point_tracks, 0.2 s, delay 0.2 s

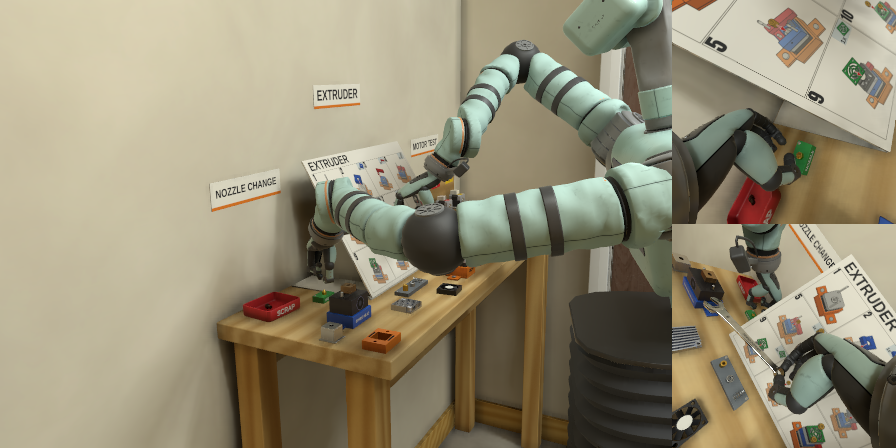R 155 6 1228, 5 98 22, -98 0 19, 0, tips 15 29 91, 15 49 92, 5 29 64. L -27 113 1178, 3 98 22, 46 18 -87, 7, tips 15 -25 91, 15 -54 92, 5 -37 62. Base. Camera 404, -4 -97 -22
0: (410.7, 167.0, 1.202)
1: (416.8, 226.0, 1.226)
2: (406.8, 226.1, 1.230)
3: (0.015, 0.029, 0.091)
4: (0.015, 0.049, 0.092)
5: (0.005, 0.029, 0.064)
10: (318.9, 221.1, 1.153)
11: (324.4, 283.3, 1.167)
12: (318.2, 279.7, 1.190)
13: (0.015, -0.025, 0.091)
14: (0.015, -0.054, 0.092)
15: (0.005, -0.037, 0.062)
base: (0.000, 0.000, 0.000)

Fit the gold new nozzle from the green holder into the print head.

0: (410.7, 166.9, 1.202)
1: (416.8, 225.9, 1.226)
2: (406.8, 226.0, 1.230)
3: (0.019, 0.055, 0.070)
4: (0.022, 0.025, 0.070)
10: (319.2, 223.6, 1.153)
11: (325.0, 285.7, 1.168)
12: (318.6, 282.0, 1.191)
13: (0.015, -0.026, 0.091)
14: (0.015, -0.053, 0.092)
15: (0.005, -0.036, 0.062)
